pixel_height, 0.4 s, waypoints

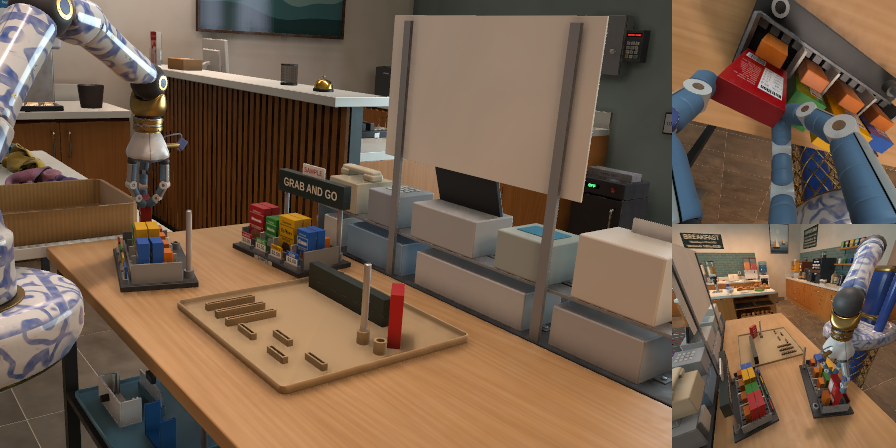R -388 349 1453, -3 100 1, 36 2 -93, 39, tips 0 -67 147, 6 2 146, -8 2 147. Base. Camera 491, 1 25 97, 100 -5 0

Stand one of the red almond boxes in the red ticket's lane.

R148212112500500500485t500510502i495493496m505493496 B500500500
